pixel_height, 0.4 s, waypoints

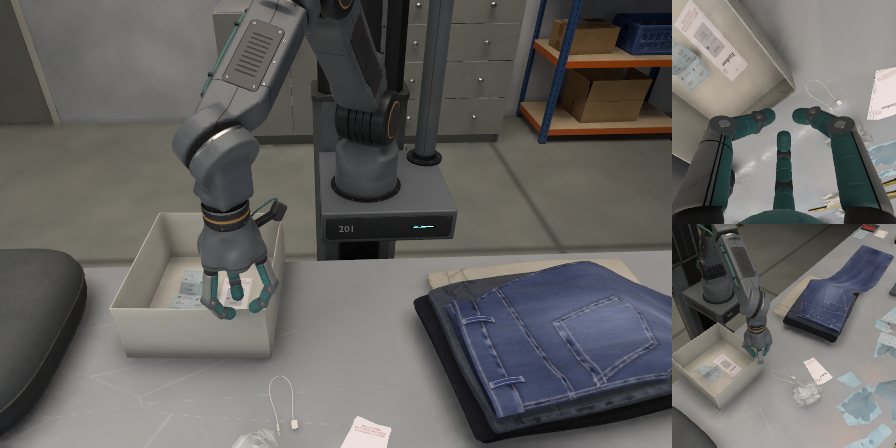R -141 520 531, 0 100 1, 36 1 -93, 24, tips 0 -20 146, 17 10 147, -18 10 147. Camera 664, 0 58 81, 100 0 0

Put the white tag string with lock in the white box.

R280368110499472500501t500500500i500500500m499500500
